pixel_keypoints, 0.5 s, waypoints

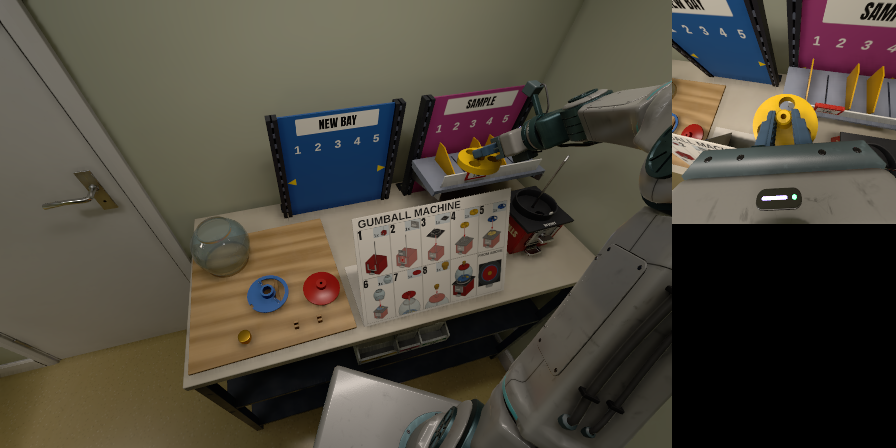R 354 -174 711, -35 4 93, 86 -37 34, 21. Base. Head 15 49. Camera 766, 0 -66 -75

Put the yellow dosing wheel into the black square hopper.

R789357499724377505730373494 B500500500 E500500
